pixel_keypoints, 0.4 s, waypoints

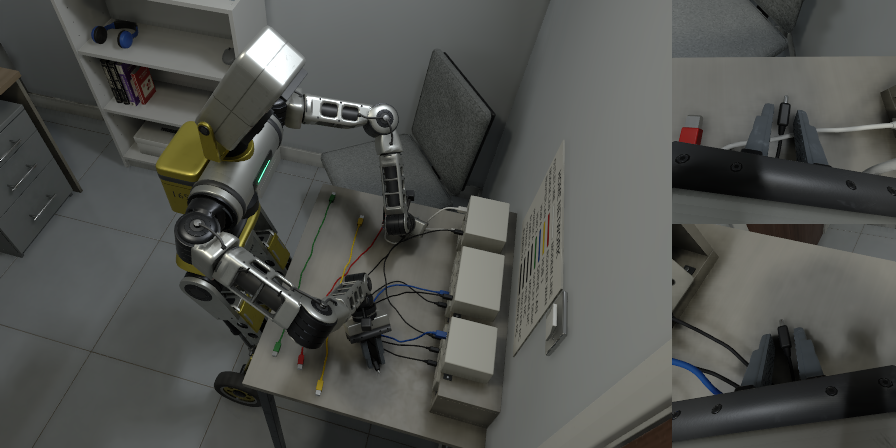R 103 357 1330, 23 96 15, -94 26 -20, 24. L 250 -7 1614, 38 -4 92, 84 44 -33, 24. Base. Camera 1285, 1 -61 -79

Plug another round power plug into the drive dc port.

R528638501542700499534704502 L568497501581498503573493499
